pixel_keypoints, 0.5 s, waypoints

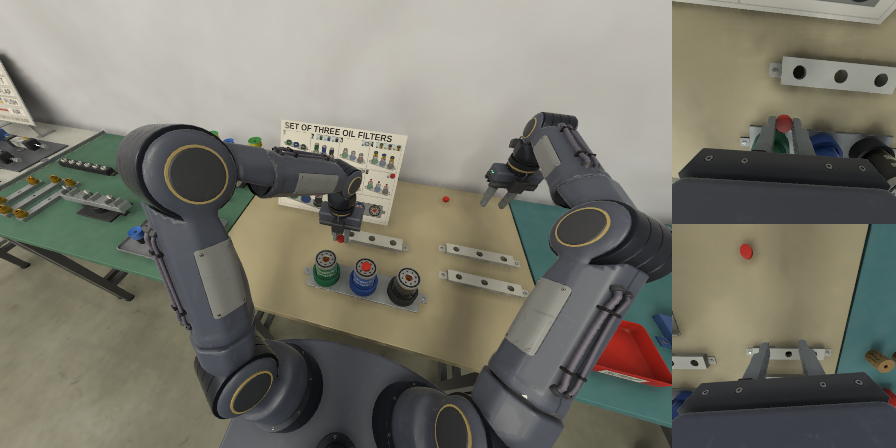R 466 -62 663, 0 64 77, 99 13 -10, 41. L 15 40 669, 0 64 77, 97 20 -17, 22. Base. Camera 622, 0 -64 -77

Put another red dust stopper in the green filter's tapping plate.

R680417499 L489487327497535353484532352 B500500500
